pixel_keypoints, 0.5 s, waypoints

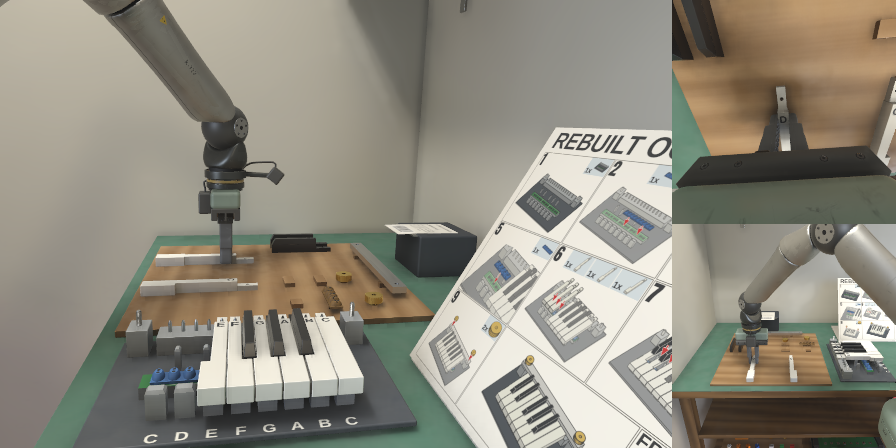R -195 55 856, -4 98 21, 22 21 -95, 13. Base. Camera 262, 4 -98 -21

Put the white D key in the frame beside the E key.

R389406465389508459389513473
